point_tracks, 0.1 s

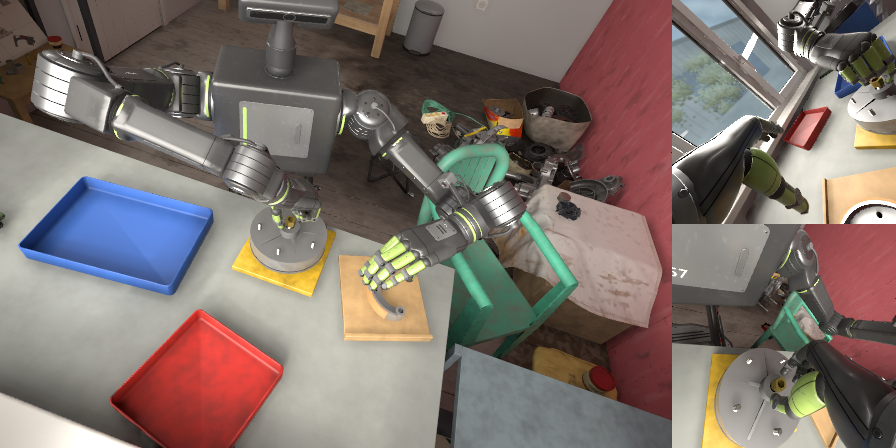R -91 -11 802, -16 63 76, 77 -41 50, 18, tips 15 24 125, 15 70 126, 6 44 74, -10 40 66, -22 39 59. L 93 89 687, -51 75 43, 74 13 66, 96, tips 15 12 123, 21 -106 124, 4 -106 125, -13 -107 122, -28 -104 102. Base. Camera 733, 16 -63 -76
0: (295.2, 175.5, 0.711)
1: (282.7, 221.6, 0.793)
2: (297.9, 214.2, 0.812)
3: (0.015, 0.024, 0.125)
4: (0.015, 0.070, 0.126)
5: (0.006, 0.044, 0.074)
6: (-0.010, 0.040, 0.066)
7: (-0.022, 0.039, 0.059)
10: (430.4, 222.7, 0.636)
11: (408.9, 275.5, 0.725)
12: (365.3, 272.3, 0.649)
13: (0.015, 0.012, 0.123)
14: (0.021, -0.106, 0.124)
15: (0.004, -0.106, 0.125)
16: (-0.013, -0.107, 0.122)
17: (-0.028, -0.104, 0.102)
base: (0.000, 0.000, 0.000)

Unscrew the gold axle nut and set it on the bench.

0: (295.0, 175.4, 0.711)
1: (282.8, 221.4, 0.793)
2: (297.9, 214.2, 0.811)
10: (430.7, 223.1, 0.636)
11: (409.2, 275.8, 0.725)
12: (365.6, 272.8, 0.649)
